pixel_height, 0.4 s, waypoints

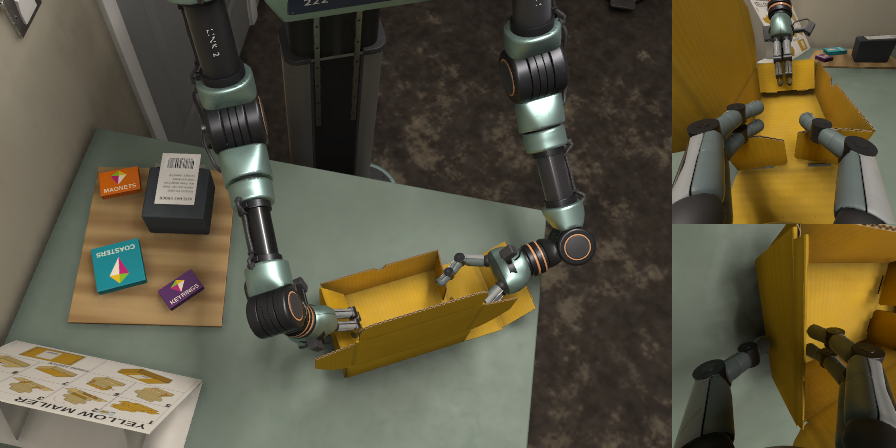R 16 1240 387, 42 90 13, 86 -44 26, 39, tips 0 -24 144, 12 34 147, -12 30 146. L 219 1196 452, -92 23 -31, -29 14 95, 39, tips 0 26 144, 12 -30 147, -12 -30 147. Base. Camera 1278, 1 90 44, 100 -1 0

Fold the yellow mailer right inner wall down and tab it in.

R333336028499500503482t500509498i500491499m500488499 L447291076501500500504t500503501i500501500m500501500 B499501500
